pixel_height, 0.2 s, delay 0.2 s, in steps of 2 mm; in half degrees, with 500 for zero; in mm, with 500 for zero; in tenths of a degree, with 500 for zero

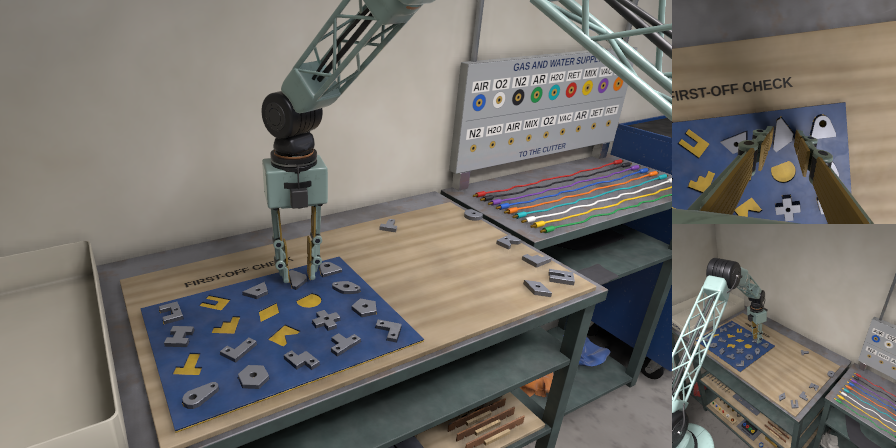R -80 575 926, 0 100 0, 98 0 22, 43. Base. Camera 1485, 0 45 89, 100 0 0

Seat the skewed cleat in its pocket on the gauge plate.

R315257469500500500497 B500500500
